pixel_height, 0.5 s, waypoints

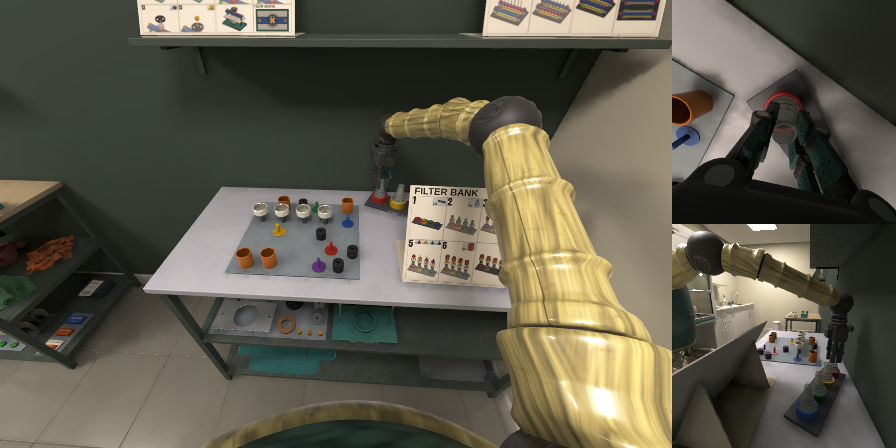R 193 540 916, 0 100 0, 97 0 22, 23. Base. Head -13 40. Camera 645, 0 64 76, 100 0 0

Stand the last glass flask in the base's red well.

R380182102500500500494 B500500500
